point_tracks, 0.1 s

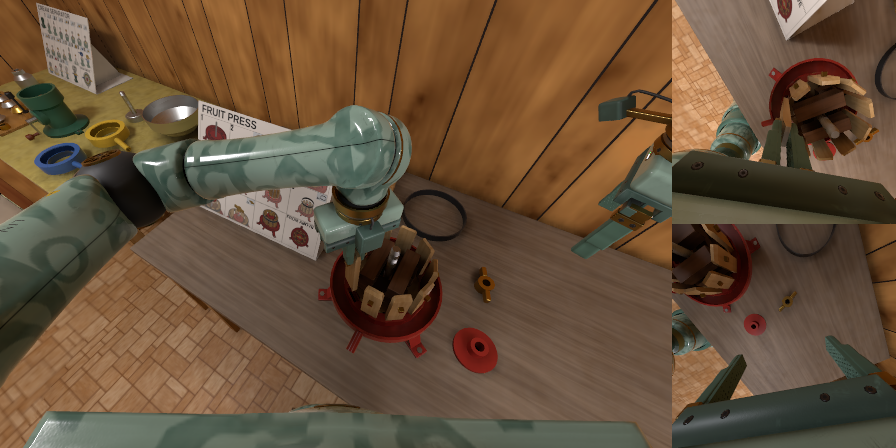R 376 -1 385, -1 60 80, 72 -55 42, 110. L 29 50 444, 0 60 80, 92 -31 24, 9. Base. Camera 630, 0 -61 -80
0: (686.9, 155.4, 0.289)
1: (583.2, 249.7, 0.358)
2: (611.8, 199.0, 0.413)
10: (358.1, 205.5, 0.348)
11: (360.8, 250.2, 0.448)
12: (345.0, 256.2, 0.441)
base: (0.000, 0.000, 0.000)

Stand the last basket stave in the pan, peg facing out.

0: (687.1, 155.5, 0.289)
1: (583.3, 249.8, 0.358)
2: (611.9, 199.1, 0.413)
10: (360.8, 214.7, 0.358)
11: (359.9, 257.0, 0.457)
12: (349.1, 261.0, 0.452)
